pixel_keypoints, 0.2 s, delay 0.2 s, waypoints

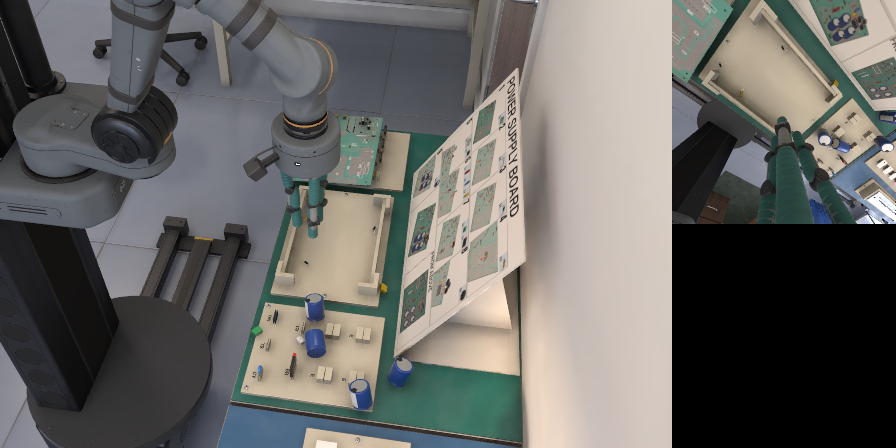R -43 -5 1195, 0 69 73, 97 16 -16, 26. Base. Camera 1775, 0 -68 -73

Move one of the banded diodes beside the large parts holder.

R470446529458521526485527528 B500500500
